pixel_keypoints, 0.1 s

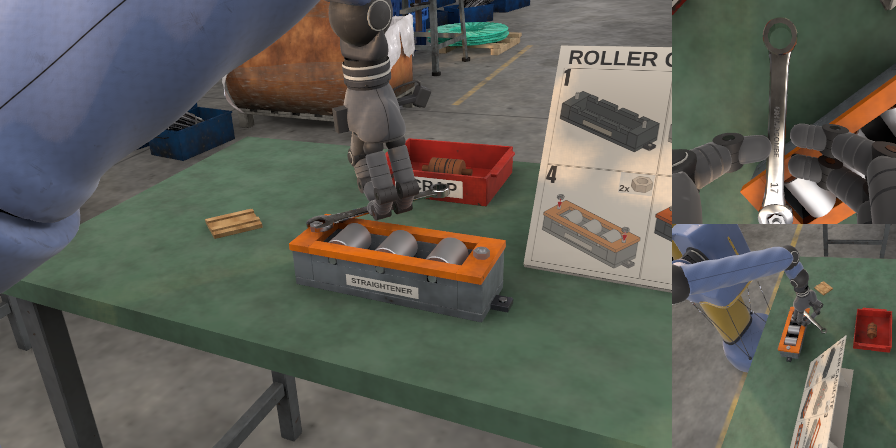R 63 -25 935, 13 87 48, 33 42 -85, 15, tips 0 -23 161, 15 15 160, -15 15 160. Base. Camera 1306, -8 -90 -42

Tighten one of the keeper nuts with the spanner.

R537355484545473477549483489t500512492i500500500m500500500 B500500500
